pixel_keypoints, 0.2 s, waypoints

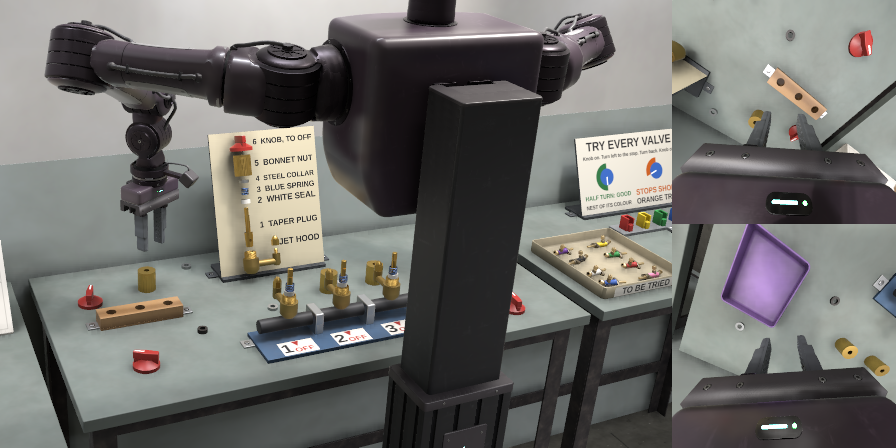R 227 -24 2024, -6 92 39, -45 32 -83, 37. L -350 31 1744, -6 91 40, -51 32 -80, 37. Base. Camera 896, 6 -92 -40

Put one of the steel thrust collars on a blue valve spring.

R612414525611483525602495525 L314434500 B500500500
